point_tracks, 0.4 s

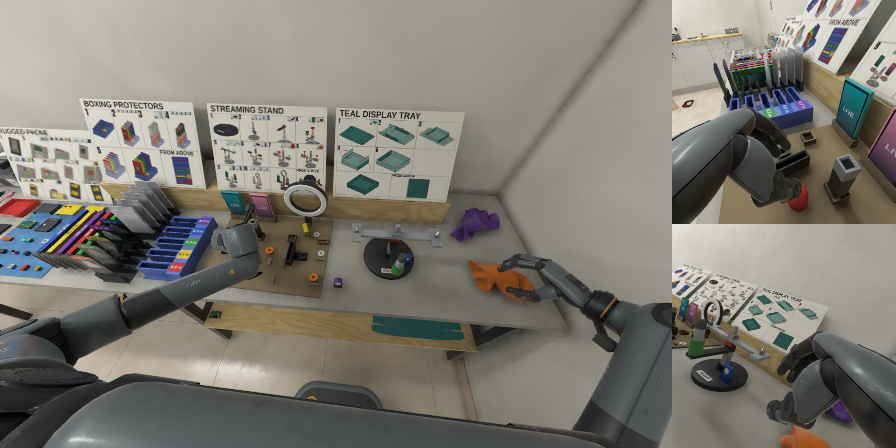R 441 140 570, -46 24 85, -19 -97 17, 36, tips 17 20 124, 26 73 125, 6 73 125, -15 73 121. L -326 48 742, 4 17 98, 100 5 -5, 40, tips 17 -18 123, 26 -75 125, 6 -75 124, -13 -40 66. Head 6 50. Camera 710, 0 -64 -77
0: (572.6, 276.2, 0.468)
1: (511.8, 289.1, 0.566)
2: (504.7, 267.0, 0.575)
3: (0.017, 0.020, 0.124)
4: (0.026, 0.073, 0.125)
5: (0.006, 0.073, 0.125)
6: (-0.015, 0.073, 0.121)
10: (216.1, 232.9, 0.624)
11: (245.4, 238.0, 0.741)
12: (227.6, 237.0, 0.744)
13: (0.017, -0.018, 0.123)
14: (0.026, -0.075, 0.125)
15: (0.006, -0.075, 0.124)
16: (-0.013, -0.040, 0.066)
head: (0.102, 0.873)

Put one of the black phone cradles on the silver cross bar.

0: (572.5, 276.2, 0.468)
1: (511.7, 289.1, 0.566)
2: (504.6, 266.9, 0.575)
3: (0.017, 0.021, 0.124)
10: (210.3, 240.8, 0.646)
11: (237.9, 242.3, 0.765)
12: (220.0, 243.0, 0.764)
14: (0.027, -0.075, 0.124)
